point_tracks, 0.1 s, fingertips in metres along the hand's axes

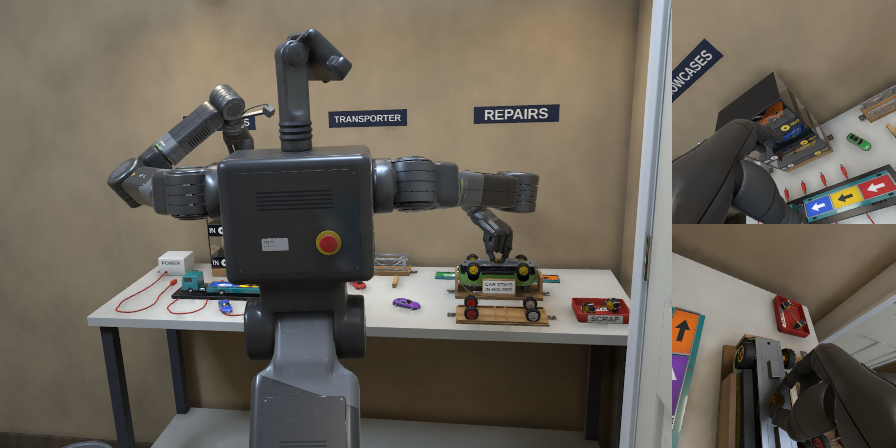R 443 93 1758, 4 97 26, 74 14 -66, 5, tips 15 33 124, 16 60 125, 7 45 63, -10 43 56, -22 42 51. L -243 -143 1752, 5 97 25, -5 26 -97, 96, tips 15 12 123, 21 -106 124, 4 -106 125, -13 -107 122, -28 -104 102. Base. Camera 669, -5 -96 -26
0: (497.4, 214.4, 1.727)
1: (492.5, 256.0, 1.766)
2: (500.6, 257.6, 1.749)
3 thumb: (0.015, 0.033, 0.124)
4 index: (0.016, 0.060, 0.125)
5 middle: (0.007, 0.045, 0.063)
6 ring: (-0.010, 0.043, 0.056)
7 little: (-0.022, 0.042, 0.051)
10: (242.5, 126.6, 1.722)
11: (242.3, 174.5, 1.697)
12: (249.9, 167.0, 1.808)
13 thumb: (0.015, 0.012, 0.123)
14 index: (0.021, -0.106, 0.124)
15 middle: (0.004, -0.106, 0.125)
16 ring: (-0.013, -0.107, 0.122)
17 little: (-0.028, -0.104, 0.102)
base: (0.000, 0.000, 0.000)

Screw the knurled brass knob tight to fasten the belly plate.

0: (497.5, 214.4, 1.727)
1: (491.7, 255.9, 1.768)
2: (501.4, 257.8, 1.748)
3 thumb: (0.015, 0.029, 0.124)
4 index: (0.015, 0.064, 0.125)
6 ring: (-0.010, 0.043, 0.055)
7 little: (-0.021, 0.041, 0.051)
10: (242.5, 126.7, 1.722)
11: (242.3, 174.6, 1.697)
12: (249.9, 167.0, 1.809)
